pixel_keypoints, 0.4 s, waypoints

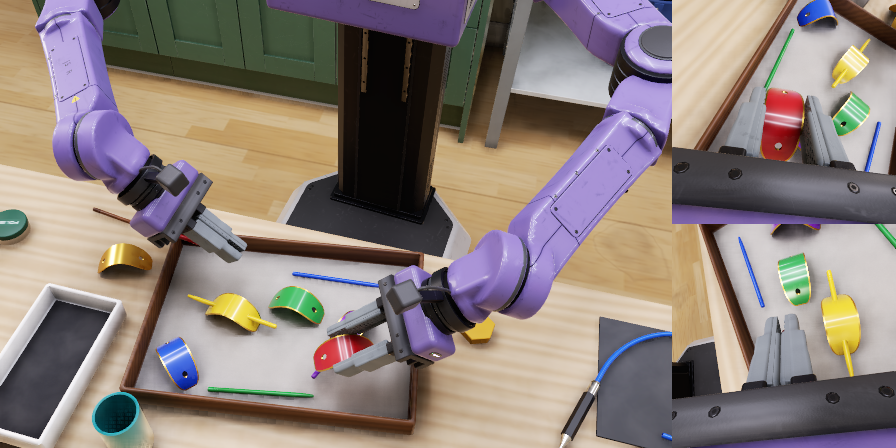R -135 32 872, 70 59 41, -38 79 -49, 5. L 11 143 774, -78 44 44, -17 -83 53, 34. Camera 768, 0 -64 -77

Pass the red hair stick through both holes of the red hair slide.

R289441493362541466349557476 L577600515487645498491670525
